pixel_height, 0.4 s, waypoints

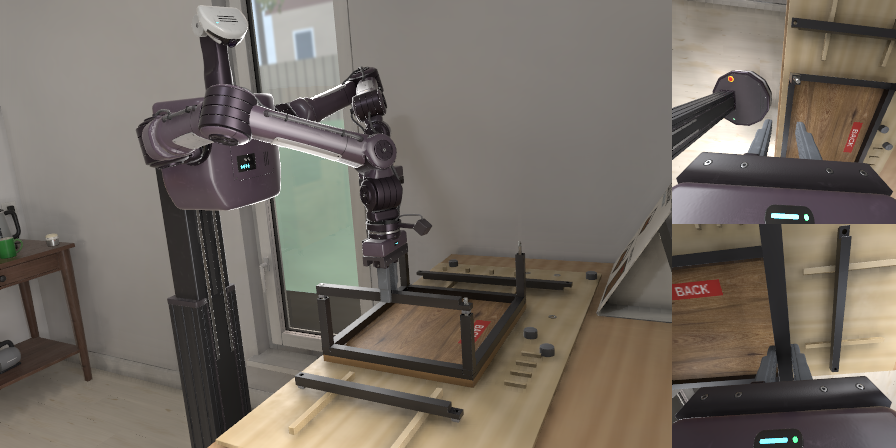R 72 384 1089, 0 100 0, -52 0 -86, 20. L 100 295 1492, 0 100 -1, 86 0 -51, 34. Base. Camera 564, -2 21 98, 100 9 0

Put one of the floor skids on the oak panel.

R388294178500499500480 L382211270499501499500 B500500500
